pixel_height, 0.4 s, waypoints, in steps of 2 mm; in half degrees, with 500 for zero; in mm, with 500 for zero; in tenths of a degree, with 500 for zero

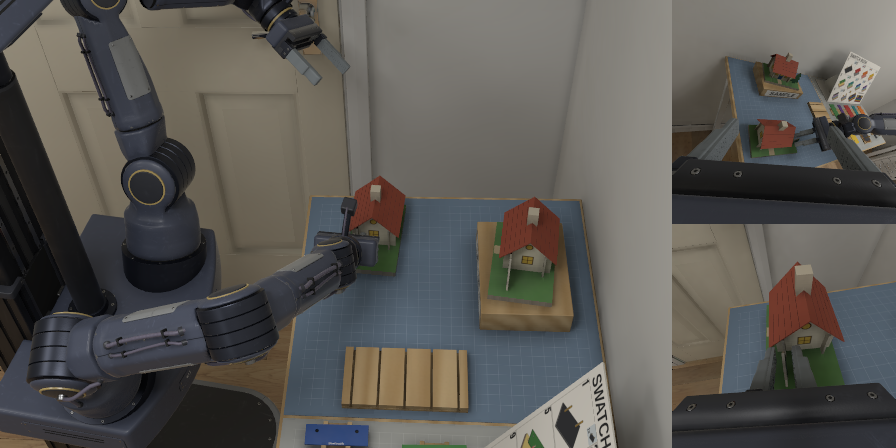R -37 1269 1129, 14 60 79, 98 0 -17, 19. L -73 1042 1345, 65 48 -59, -41 -43 -80, 110. Base. Camera 2136, -4 74 68, 100 6 0

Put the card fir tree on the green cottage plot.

R347223458500500500500 L328071547500500500500 B500500500
